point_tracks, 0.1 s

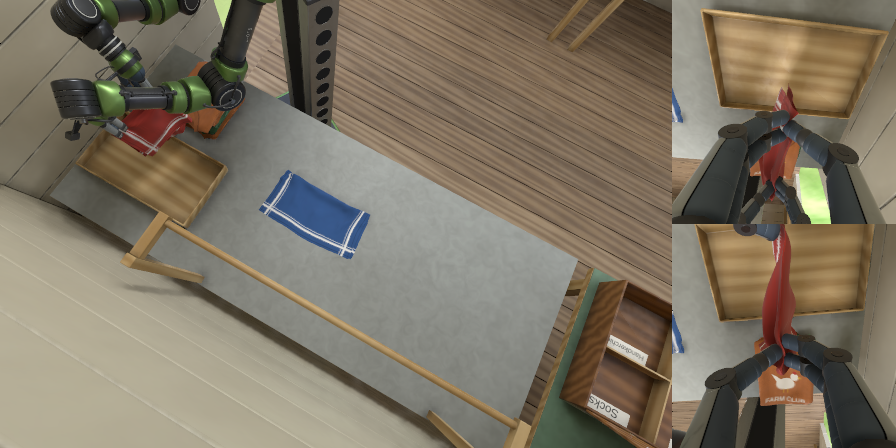R -542 -363 973, -10 33 94, -87 -48 8, 0, tips 0 -10 144, 12 5 146, -12 5 145. L -603 -261 945, 1 15 99, -87 -48 8, 0, tips 0 8 144, 12 -3 146, -12 -3 147. Base. Camera 1157, 5 -24 -97
0: (123.8, 62.5, 0.860)
1: (147.1, 96.7, 0.972)
2: (141.2, 93.5, 0.974)
3: (0.000, -0.010, 0.144)
4: (0.012, 0.005, 0.146)
5: (-0.012, 0.005, 0.145)
10: (84.4, 107.3, 0.826)
11: (113.3, 126.7, 0.945)
12: (119.3, 130.0, 0.944)
13: (0.000, 0.008, 0.144)
14: (0.012, -0.003, 0.146)
15: (-0.012, -0.003, 0.147)
base: (0.000, 0.000, 0.000)

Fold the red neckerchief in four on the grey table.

0: (114.5, 63.8, 0.859)
1: (136.1, 96.3, 0.972)
2: (129.9, 92.8, 0.972)
3: (0.000, 0.012, 0.132)
4: (0.012, -0.013, 0.136)
5: (-0.012, -0.009, 0.137)
10: (75.0, 109.2, 0.825)
11: (101.9, 126.5, 0.944)
12: (108.2, 130.1, 0.944)
13: (0.000, -0.016, 0.131)
14: (0.012, 0.015, 0.136)
15: (-0.012, 0.017, 0.135)
